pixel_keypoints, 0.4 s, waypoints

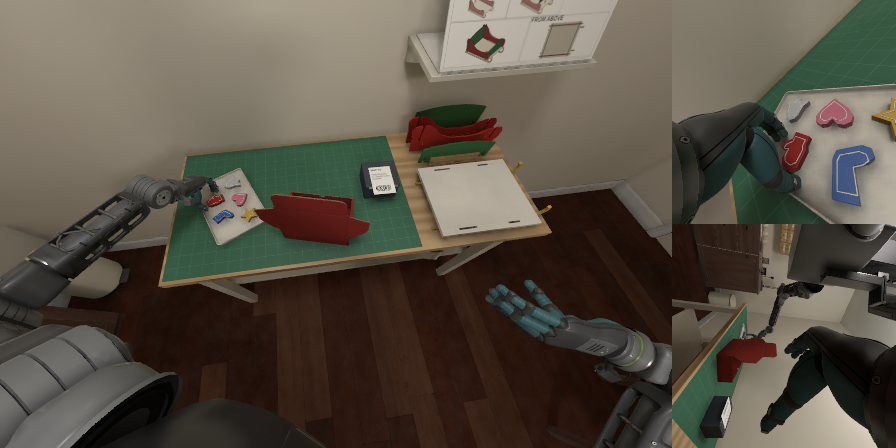R 347 133 438, -37 -60 71, -91 10 -39, 96, tips 15 -12 123, 21 106 124, 4 106 125, -13 107 122. L -452 -90 801, 0 43 90, -14 89 -43, 64, tips 15 -7 124, 23 -87 126, 6 -87 125, -10 -40 66. Base. Camera 705, 0 -44 -90

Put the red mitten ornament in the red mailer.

R746691500r500500500 L357434519t500500500i501500500m500500500r500500500 B500500500
